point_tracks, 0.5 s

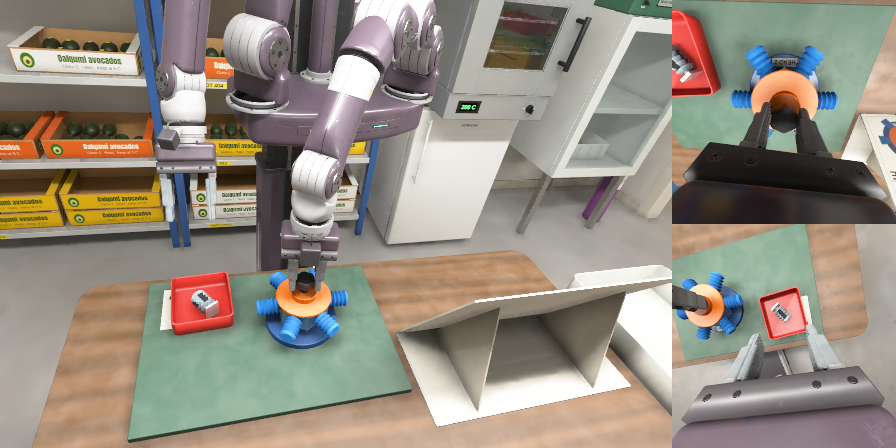R -258 -20 727, -1 97 23, -97 5 -24, 60. L -57 105 746, -12 80 59, 99 5 14, 36. Base. Camera 656, 12 -79 -60
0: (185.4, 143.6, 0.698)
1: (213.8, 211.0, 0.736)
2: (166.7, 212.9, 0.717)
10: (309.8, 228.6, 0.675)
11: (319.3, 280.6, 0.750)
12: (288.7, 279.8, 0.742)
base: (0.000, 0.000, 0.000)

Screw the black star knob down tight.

0: (185.4, 143.5, 0.699)
1: (213.8, 210.9, 0.736)
2: (166.6, 212.8, 0.717)
10: (310.3, 228.3, 0.676)
11: (309.6, 288.5, 0.731)
12: (300.0, 271.4, 0.763)
